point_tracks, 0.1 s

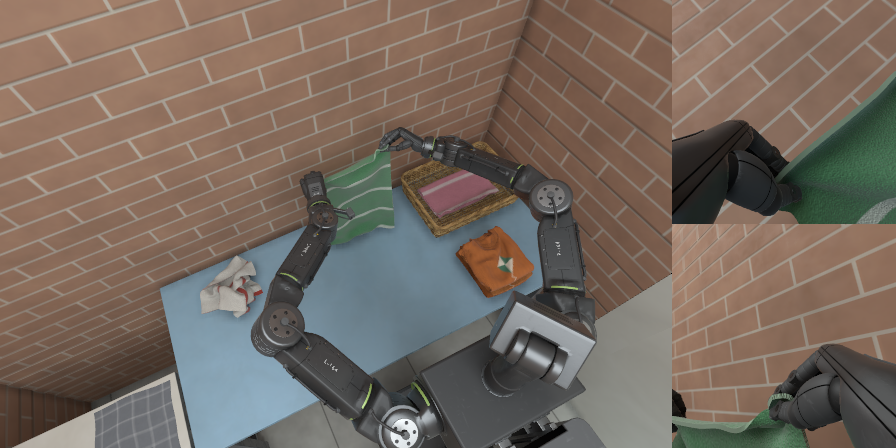R 138 -224 1132, -89 39 24, -41 -91 -5, 0, tips 11 35 105, 18 42 105, 4 43 106, -11 38 103, -23 40 92. L -57 -126 1118, -10 -21 97, 21 95 23, 0, tips 12 -29 105, 18 -39 105, 6 -42 107, -10 -38 102, -24 -40 92. Base. Camera 1328, -7 -52 -85
0: (420.3, 128.4, 1.103)
1: (383.3, 149.8, 1.133)
2: (380.5, 143.6, 1.132)
3: (0.011, 0.035, 0.105)
4: (0.018, 0.042, 0.105)
5: (0.004, 0.043, 0.106)
6: (-0.011, 0.038, 0.103)
7: (-0.023, 0.040, 0.092)
10: (318.1, 184.5, 1.002)
11: (316.3, 183.0, 1.121)
12: (314.8, 176.3, 1.116)
13: (0.012, -0.029, 0.105)
14: (0.018, -0.039, 0.105)
15: (0.006, -0.042, 0.107)
16: (-0.010, -0.038, 0.102)
17: (-0.024, -0.040, 0.092)
base: (0.000, 0.000, 0.000)

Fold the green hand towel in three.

0: (427.0, 144.7, 1.107)
1: (390.5, 166.7, 1.136)
2: (387.6, 160.6, 1.136)
3: (0.016, 0.064, 0.090)
4: (0.015, 0.025, 0.097)
5: (0.004, 0.033, 0.101)
6: (-0.011, 0.039, 0.102)
7: (-0.024, 0.041, 0.092)
10: (325.1, 199.4, 1.005)
11: (323.4, 199.9, 1.125)
12: (321.8, 193.2, 1.122)
13: (0.016, -0.057, 0.092)
14: (0.016, -0.026, 0.098)
15: (0.004, -0.031, 0.101)
16: (-0.011, -0.039, 0.102)
17: (-0.023, -0.041, 0.092)
